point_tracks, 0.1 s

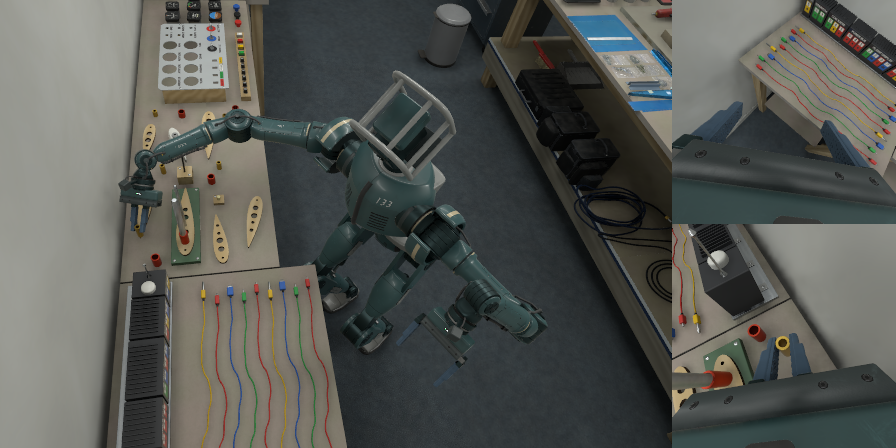R -604 11 1465, -16 98 13, -99 -16 -2, 16. L 192 313 1099, -59 75 31, -64 -66 39, 110. Base. Camera 1357, 11 -57 -81
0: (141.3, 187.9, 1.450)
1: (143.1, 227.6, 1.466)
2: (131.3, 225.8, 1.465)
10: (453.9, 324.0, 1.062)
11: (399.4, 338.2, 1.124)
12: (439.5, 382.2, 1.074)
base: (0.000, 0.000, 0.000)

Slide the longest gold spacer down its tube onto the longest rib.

0: (144.2, 175.0, 1.413)
1: (143.3, 215.6, 1.428)
2: (133.9, 213.8, 1.428)
10: (453.8, 324.0, 1.062)
11: (399.3, 338.2, 1.124)
12: (439.4, 382.2, 1.074)
